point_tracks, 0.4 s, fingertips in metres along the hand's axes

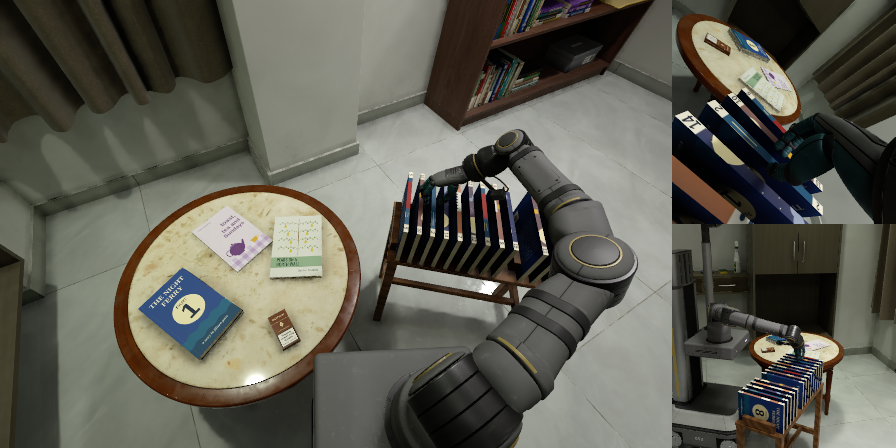R 250 -60 815, -10 58 81, -98 -22 4, 18, tips 13 24 104, 20 55 106, 5 55 105. Base. Camera 1234, 0 -60 -80
0: (451.2, 165.3, 0.718)
1: (440.0, 201.0, 0.814)
2: (425.3, 197.8, 0.815)
3 thumb: (0.013, 0.024, 0.104)
4 index: (0.020, 0.055, 0.106)
5 middle: (0.005, 0.055, 0.105)
base: (0.000, 0.000, 0.000)

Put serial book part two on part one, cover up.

0: (453.0, 168.4, 0.723)
1: (441.8, 203.4, 0.820)
2: (427.1, 200.3, 0.821)
3 thumb: (0.013, 0.024, 0.105)
5 middle: (0.005, 0.055, 0.106)
base: (0.000, 0.000, -0.001)
